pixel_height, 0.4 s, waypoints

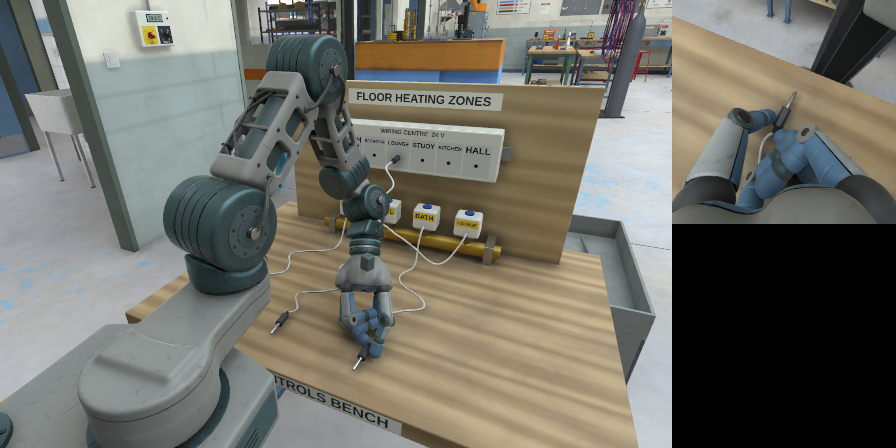R 33 509 534, -6 76 -65, -71 42 57, 5, tips 0 -28 162, -22 0 96, 0 -4 144, 17 0 126. Base. Camera 516, -1 45 89, 100 3 0

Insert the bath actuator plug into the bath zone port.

R361345002501500502495t500527488i499500502m500491493r501500500 B500500500
